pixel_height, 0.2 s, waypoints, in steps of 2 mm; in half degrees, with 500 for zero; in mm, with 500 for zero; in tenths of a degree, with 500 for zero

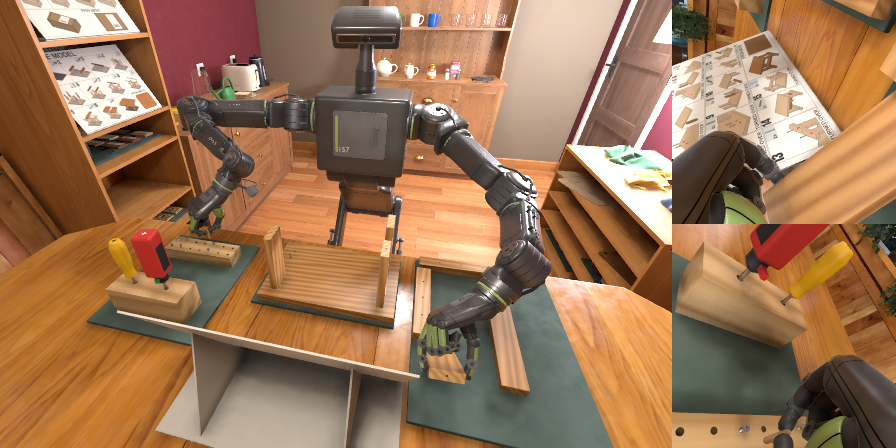R -367 530 745, -20 98 4, -72 -12 -69, 0, tips 17 37 106, 19 54 108, 7 44 66, -10 41 59, -22 41 54. L 188 522 331, -13 78 -62, 98 1 -20, 37, tips 15 -10 125, 15 -82 125, 6 -44 67, -10 -41 59, -22 -40 54. Base. Camera 1397, 0 56 83, 100 0 0

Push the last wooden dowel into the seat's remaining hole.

R224233433500498500500t501502499i500497499m500500500r500500500l500500500 L448344457504491502485t500494500i500506500m500500500r500500500l500500500 B500500500
